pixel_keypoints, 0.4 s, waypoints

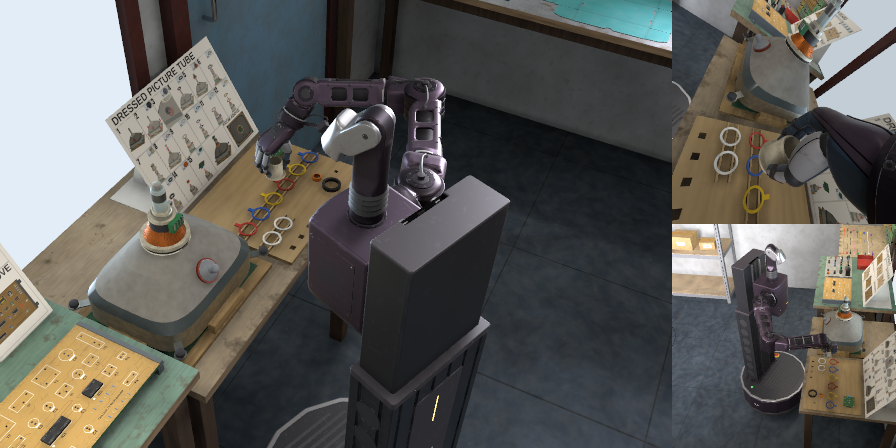R -142 -130 1839, -3 71 70, -84 37 -40, 29, tips 13 19 104, 18 60 105, 3 60 105, -10 53 102, -23 55 92. Base. Camera 2067, 3 -72 -70

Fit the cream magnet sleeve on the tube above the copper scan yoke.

R396340420406402422392411425t501516496i499489497m500493498r500500500l500500500 B500500500
